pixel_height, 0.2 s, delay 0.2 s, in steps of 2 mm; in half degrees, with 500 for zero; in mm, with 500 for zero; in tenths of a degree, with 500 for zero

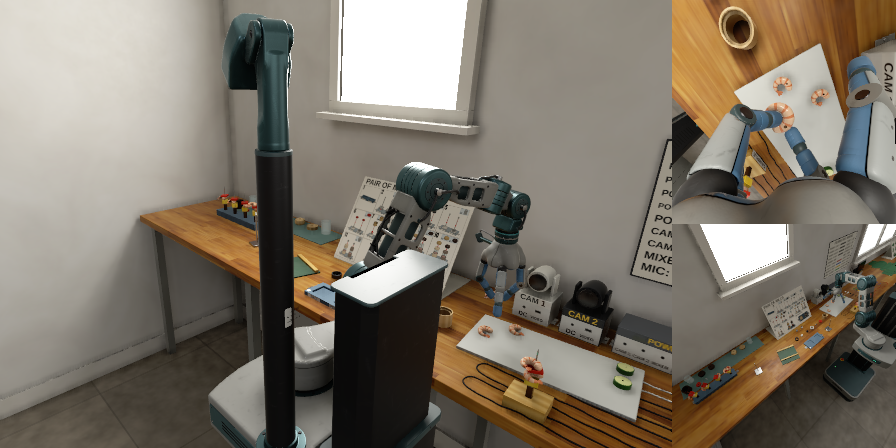R 460 556 1043, 3 100 1, 93 -2 -37, 13, tips 0 -17 157, 106 0 151, 0 15 157, -106 0 151. Base. Camera 1558, 1 33 94, 100 -2 0

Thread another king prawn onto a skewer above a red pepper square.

R469266529500495499487t500504498i497500502m500494497r503500502 B500500500
